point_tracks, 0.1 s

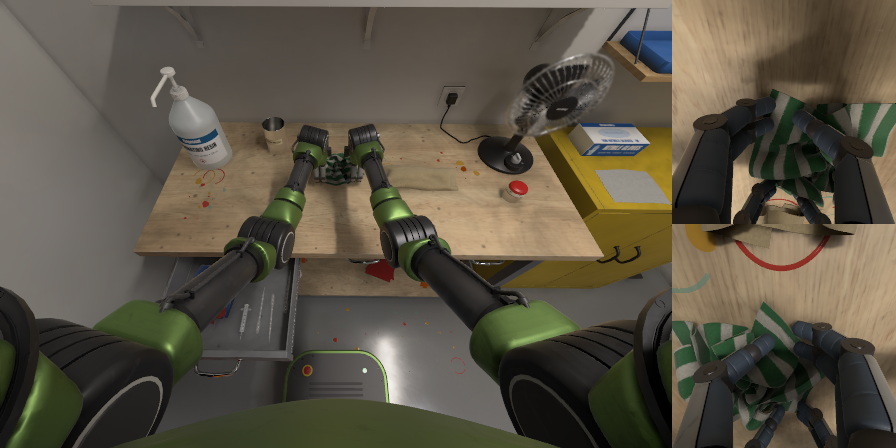R 71 -185 964, -2 53 85, 3 85 -53, 18, tips 0 -18 145, 12 17 146, -12 17 146. L -53 -183 963, 3 53 85, 5 -85 52, 17, tips 0 17 146, 12 -17 146, -12 -17 146. Base. Head 0 58. Camera 1639, 0 -53 -85
0: (356.8, 149.2, 0.862)
1: (353.5, 170.2, 0.974)
2: (354.2, 177.6, 0.954)
3: (0.000, -0.018, 0.145)
4: (0.012, 0.017, 0.146)
5: (-0.012, 0.017, 0.146)
10: (318.0, 149.9, 0.861)
11: (321.3, 170.7, 0.972)
12: (320.5, 178.1, 0.953)
13: (0.000, 0.017, 0.146)
14: (0.012, -0.017, 0.146)
15: (-0.012, -0.017, 0.146)
base: (0.000, 0.000, 0.000)
head: (0.001, 1.013)

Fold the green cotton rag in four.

0: (356.6, 150.1, 0.866)
1: (353.5, 171.6, 0.975)
2: (354.1, 177.4, 0.960)
3: (0.000, -0.014, 0.145)
4: (0.012, 0.013, 0.146)
5: (-0.012, 0.013, 0.147)
10: (318.1, 150.6, 0.864)
11: (321.2, 172.3, 0.973)
12: (320.6, 177.8, 0.958)
13: (0.000, 0.012, 0.146)
14: (0.012, -0.012, 0.146)
15: (-0.012, -0.013, 0.146)
